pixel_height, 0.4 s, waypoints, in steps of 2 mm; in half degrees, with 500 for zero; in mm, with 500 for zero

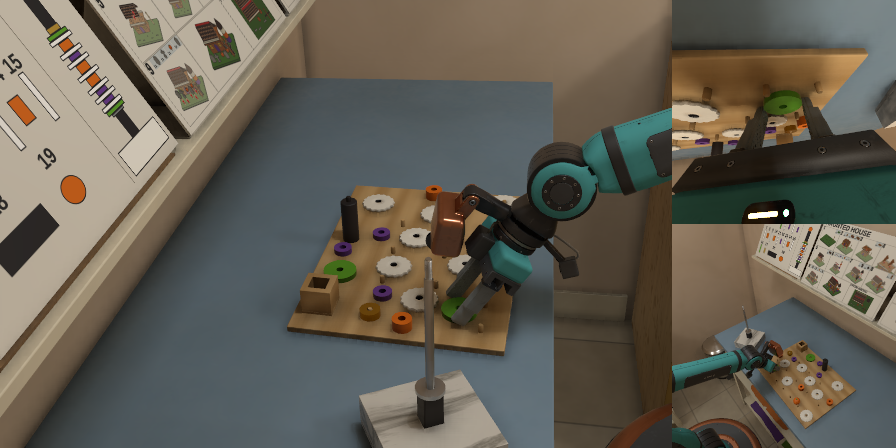R 122 717 947, -57 82 -1, 1 0 -100, 49. Camera 1564, -4 52 85, 100 7 0

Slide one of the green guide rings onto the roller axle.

R452244491500506499490
